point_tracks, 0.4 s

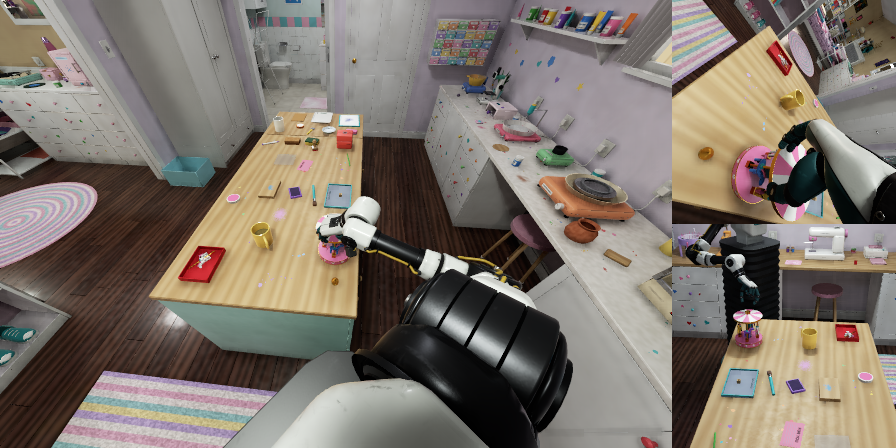R -3 55 780, 14 43 89, -97 -13 22, 53, tips 15 12 124, 24 79 126, 6 83 125, -10 41 66, -21 39 59. Base. Head -44 47. Camera 803, 0 -69 -73
0: (328.5, 224.3, 0.673)
1: (344.5, 240.5, 0.772)
2: (324.2, 237.4, 0.788)
3: (0.015, 0.012, 0.124)
4: (0.024, 0.079, 0.126)
5: (0.006, 0.083, 0.125)
6: (-0.010, 0.041, 0.066)
7: (-0.021, 0.039, 0.059)
base: (0.000, 0.000, 0.000)
head: (-0.762, 0.813)

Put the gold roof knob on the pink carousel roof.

0: (332.1, 246.9, 0.715)
1: (343.0, 264.8, 0.808)
2: (324.3, 264.6, 0.811)
3: (0.015, 0.015, 0.124)
4: (0.023, 0.076, 0.125)
5: (0.006, 0.076, 0.125)
6: (-0.010, 0.041, 0.065)
